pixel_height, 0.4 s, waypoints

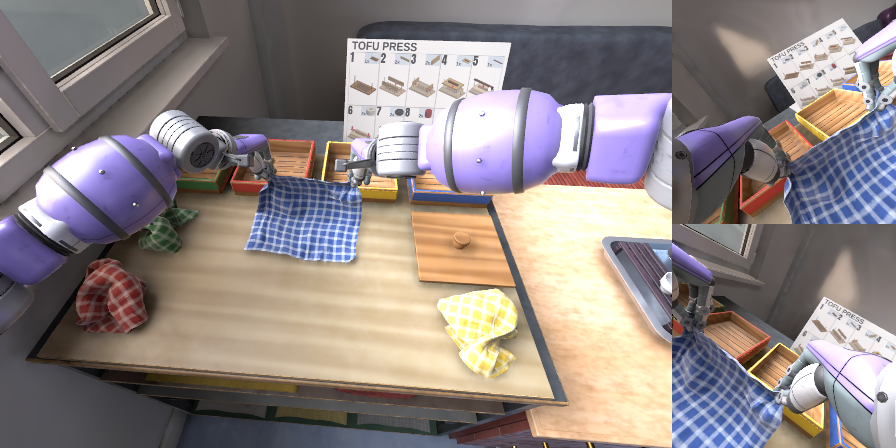R 40 418 471, -15 98 15, -9 -17 98, 0, tips 15 42 124, 22 50 125, 4 47 125, -13 47 122. L -146 418 483, 17 98 13, -22 17 -96, 0, tips 14 -49 123, 23 -52 126, 6 -52 127, -13 -47 122. Base. Head 0 50. Camera 539, 0 77 64, 100 0 0

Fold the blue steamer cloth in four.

R354181115500500500501t506539476i496474486m502486492r500500500 L268177114500500500500t507464477i495528485m499515492r500500500 E500500
